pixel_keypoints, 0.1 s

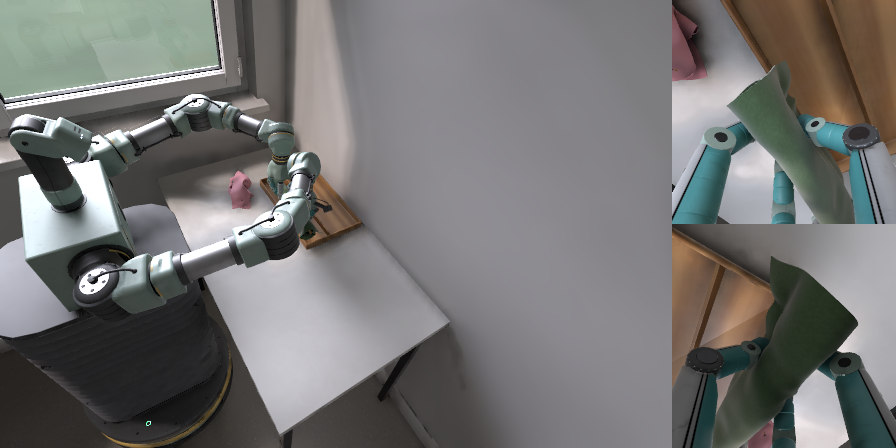R -116 -5 1204, -11 67 73, -84 34 -43, 16, tips 0 -22 147, 10 7 146, -12 7 146. L -193 -108 1286, -11 67 73, 84 -33 43, 15, tips 0 20 146, 12 -7 146, -10 -6 146. Base. Camera 1788, 11 -67 -73

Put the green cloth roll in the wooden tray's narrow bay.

R466457500468495498460498502t500501499i500499500m501500500 L445413500448451499441454502t500500500i500500500m500501500 B501508500
